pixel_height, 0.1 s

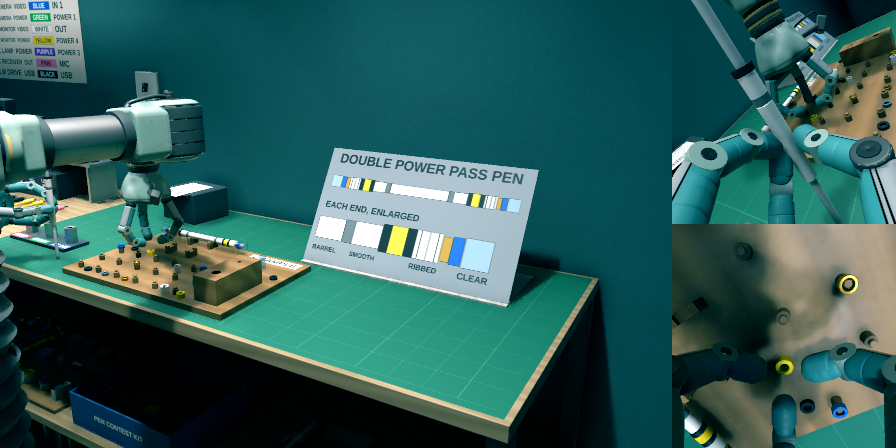R -370 407 1206, 0 100 0, -100 0 4, 27, tips 0 -22 132, 19 11 133, -18 11 132. L -569 336 1223, 100 1 2, 2 -1 -100, 5, tips 0 16 147, 6 -5 144, -5 -6 143. Base. Camera 446, 0 29 96, 100 0 0

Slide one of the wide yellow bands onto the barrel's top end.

R150245033500502500501t500500500i500500500m500500500 L049208106500500501495t502478488i487512490m510513491 B500500500
